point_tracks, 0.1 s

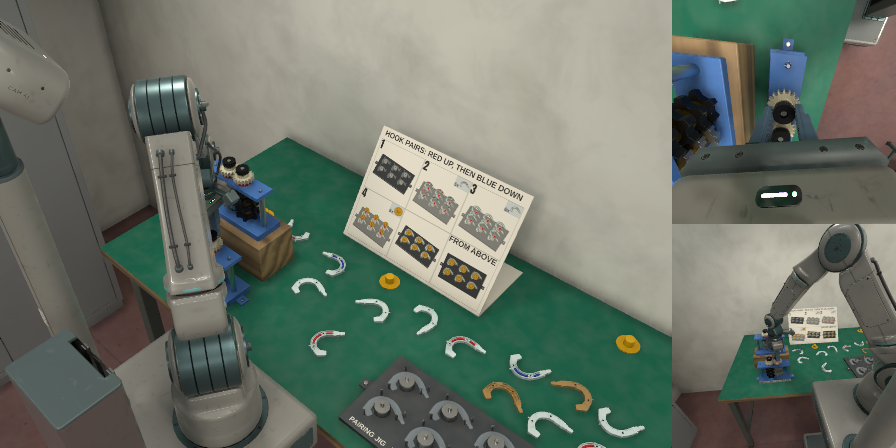R -284 22 1480, 1 75 66, -51 57 -65, 29. Base. Camera 1971, -1 -75 -66
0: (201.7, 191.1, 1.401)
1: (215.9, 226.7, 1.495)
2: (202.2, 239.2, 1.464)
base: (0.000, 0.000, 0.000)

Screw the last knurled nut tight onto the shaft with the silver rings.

0: (201.9, 191.6, 1.400)
1: (218.7, 230.5, 1.486)
2: (200.3, 236.4, 1.471)
